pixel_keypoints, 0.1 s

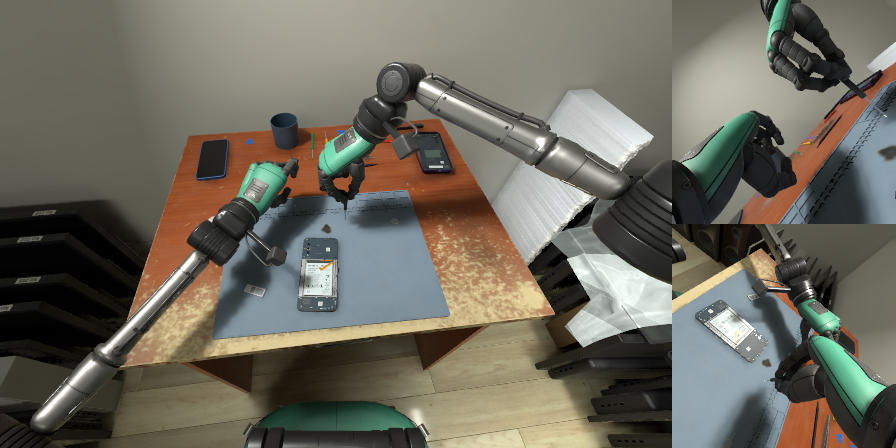R 18 -55 542, 14 58 80, -98 17 5, 0, tips 13 38 124, 21 51 124, 5 52 121, -9 33 67, -19 34 62. L -97 -92 612, 26 -20 94, -38 88 29, 10, tips 17 -29 107, 18 -65 108, 6 -43 74, -10 -40 66, -21 -40 60. Base. Head 0 44. Camera 1257, 0 -60 -80

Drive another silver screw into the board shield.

R499397470511461489500471477t501509497i500496498m500496498r500500499l501500500 L428442500454444498456429502t500500500i500501500m500500500r500500499l500500500 B500500500 E500500
